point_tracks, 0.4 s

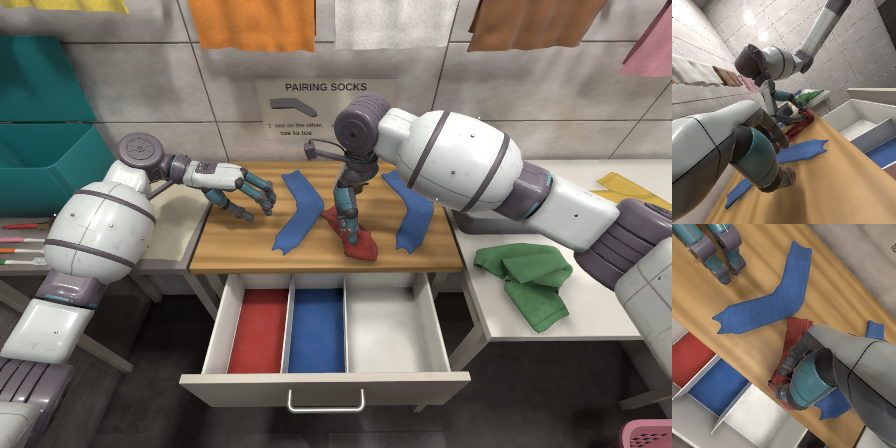R 34 25 674, 10 98 18, -14 -16 98, 7, tips 22 44 152, 30 70 154, 6 73 154. L -187 -30 712, 50 58 64, -86 33 37, 36, tips 21 -30 154, 30 -86 155, 6 -86 155. Base. Head 0 48. Camera 1409, 0 -67 -74
0: (344.9, 180.3, 0.652)
1: (351.3, 235.4, 0.661)
2: (349.0, 233.0, 0.687)
3: (0.022, 0.044, 0.152)
4: (0.030, 0.070, 0.154)
5: (0.006, 0.073, 0.154)
10: (217.6, 175.7, 0.634)
11: (246.8, 214.3, 0.722)
12: (265.1, 205.9, 0.701)
13: (0.021, -0.030, 0.154)
14: (0.030, -0.086, 0.155)
15: (0.006, -0.086, 0.155)
base: (0.000, 0.000, 0.000)
head: (0.000, 0.837)

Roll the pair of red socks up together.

0: (345.0, 179.4, 0.652)
1: (350.7, 233.8, 0.671)
2: (348.3, 230.7, 0.695)
3: (0.022, 0.045, 0.152)
4: (0.030, 0.069, 0.154)
10: (217.5, 175.7, 0.634)
11: (246.8, 214.3, 0.722)
12: (265.1, 205.9, 0.701)
13: (0.021, -0.030, 0.153)
head: (0.000, 0.835)
